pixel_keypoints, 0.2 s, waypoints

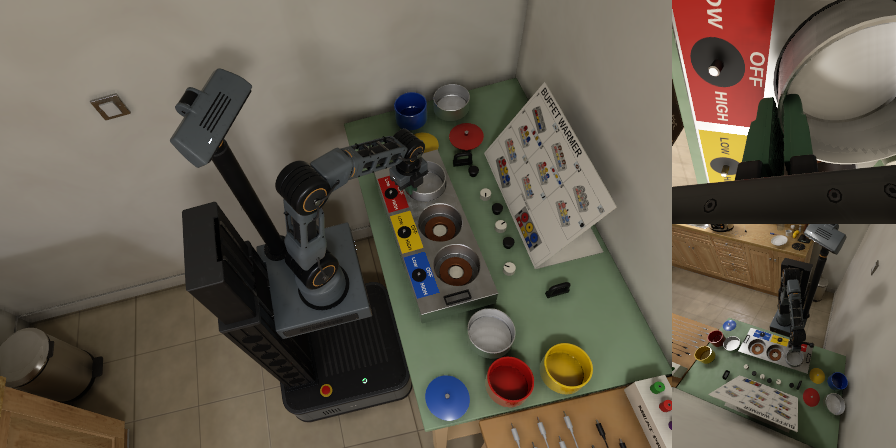R 215 -110 1498, 16 49 86, 83 -54 15, 6. Base. Camera 2240, -17 -49 -86

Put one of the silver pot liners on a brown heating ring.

R570411510570449510575445509 B500500500
